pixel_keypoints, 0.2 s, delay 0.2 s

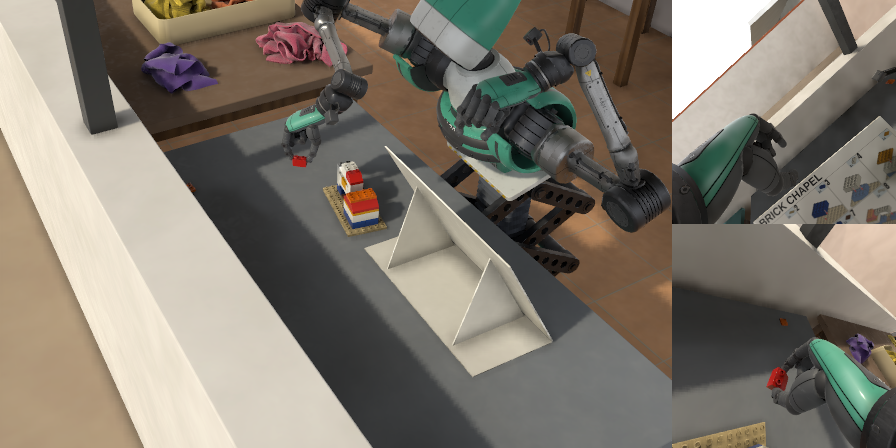R -81 -157 1875, -2 77 63, -98 -14 13, 14, tips 15 28 124, 15 69 125, 7 45 62, -10 42 56, -22 42 51. L 248 -167 1457, -35 79 51, 89 11 43, 24, tips 15 -20 124, 15 -74 125, 6 -43 74, -10 -40 66, -21 -39 60. Base. Camera 1189, 0 -78 -63

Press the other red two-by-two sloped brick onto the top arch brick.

R503314509507379511498380506t502521493i503478493m500499500r500500500l500500500 L665273500644363499627358501t500501500i500500500m500500500r500500500l501500499 B500500500
